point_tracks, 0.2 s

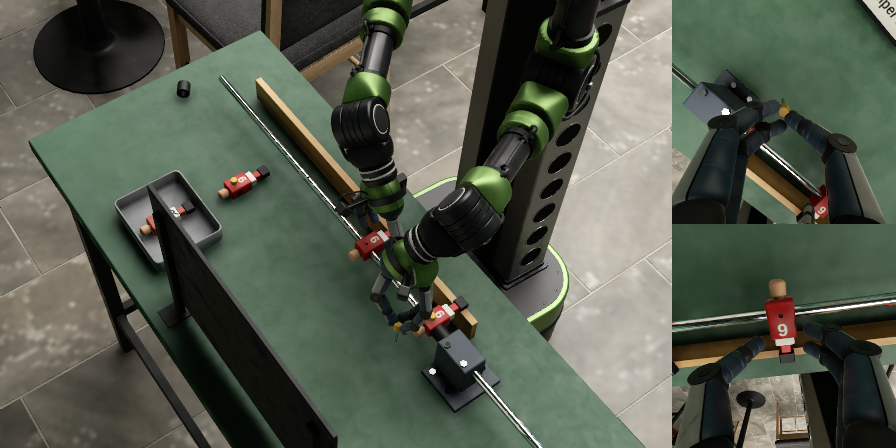R 75 13 1746, -1 56 83, -55 -70 46, 42, tips 0 -30 145, 12 29 147, -12 29 147. L 101 153 1594, -10 80 59, -96 -24 16, 0, tips 0 9 145, 12 -13 147, -12 -3 144. Base. Camera 1530, 1 -57 -82
0: (381.3, 190.2, 1.647)
1: (387.9, 242.7, 1.732)
2: (368.0, 218.0, 1.761)
3: (0.000, -0.030, 0.145)
4: (0.012, 0.029, 0.147)
5: (-0.012, 0.029, 0.147)
10: (409.2, 259.6, 1.523)
11: (392.0, 316.3, 1.596)
12: (404.1, 319.6, 1.592)
13: (0.000, 0.009, 0.145)
14: (0.012, -0.013, 0.147)
15: (-0.012, -0.003, 0.144)
base: (0.000, 0.000, 0.000)

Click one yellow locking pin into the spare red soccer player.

0: (372.7, 171.7, 1.645)
1: (377.9, 226.1, 1.729)
2: (358.1, 201.6, 1.757)
4: (0.012, 0.030, 0.147)
10: (402.6, 244.6, 1.538)
11: (386.5, 297.9, 1.617)
12: (398.4, 301.1, 1.613)
13: (0.000, 0.003, 0.143)
14: (0.012, -0.001, 0.142)
